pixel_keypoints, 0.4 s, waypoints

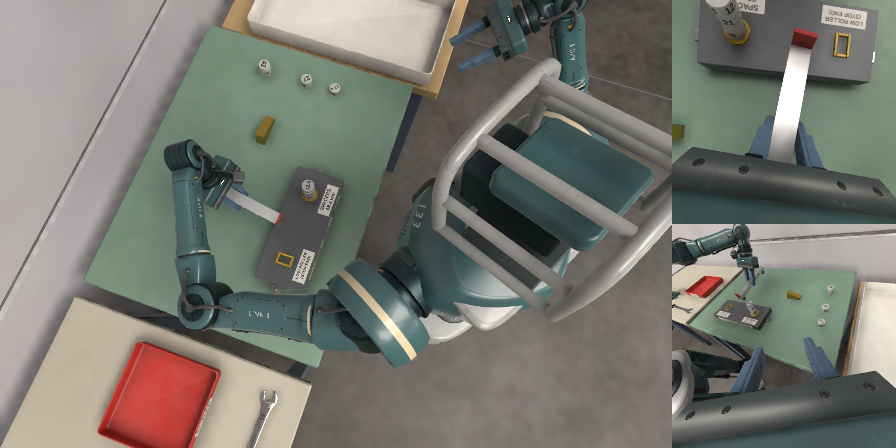R 269 -370 843, -81 30 50, -22 -95 22, 54. L -242 -61 970, 31 36 88, -44 87 -20, 28. Base. Camera 1027, 0 -23 -97

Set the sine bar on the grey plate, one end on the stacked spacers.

R680198500627266500617223500 L394431484409477488422464483 B500500500
